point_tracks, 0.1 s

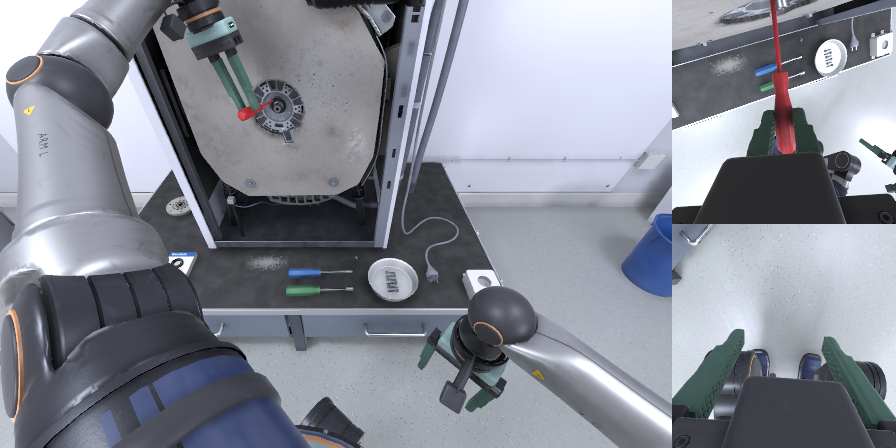R 188 270 485, 0 72 69, 71 49 -51, 80. L -177 -238 570, 29 71 64, 94 -10 -31, 18. Head 45 44. Camera 753, 0 -72 -69
0: (468.6, 353.0, 0.401)
1: (420.4, 359.8, 0.510)
2: (473.8, 405.3, 0.459)
10: (212.8, 36.4, 0.494)
11: (254.7, 101.9, 0.564)
12: (238.8, 106.3, 0.576)
head: (0.785, 0.768)

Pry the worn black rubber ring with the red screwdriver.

0: (468.7, 353.0, 0.401)
1: (420.5, 359.8, 0.510)
2: (473.8, 405.3, 0.459)
10: (213.0, 37.1, 0.494)
11: (250.9, 103.7, 0.567)
12: (242.5, 106.0, 0.574)
